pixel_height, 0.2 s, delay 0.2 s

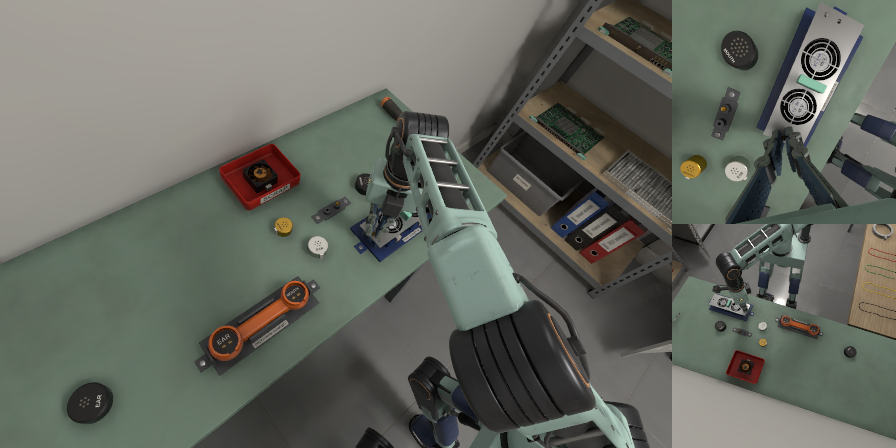R 191 667 411, 0 100 1, 98 0 -20, 8. Base. Camera 722, 13 84 52, 99 -15 0

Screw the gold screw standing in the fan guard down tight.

R373227055500400500515 B500500500
